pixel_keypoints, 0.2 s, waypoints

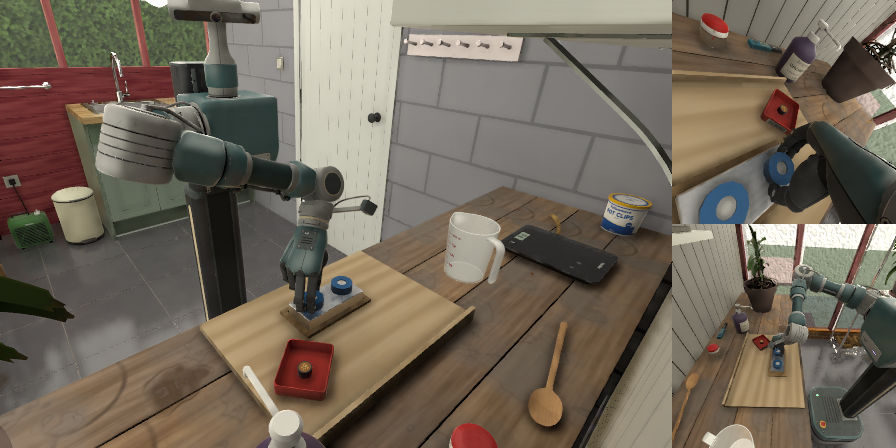R -47 144 707, -3 89 45, -24 43 -87, 40, tips 14 19 124, 24 74 125, 6 74 125, -10 42 57, -22 41 52. Base. Camera 507, 3 -89 -45

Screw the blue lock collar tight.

R476529499483601484466617515t502504500i500499500m500498499r500500503l500500502 B499500500
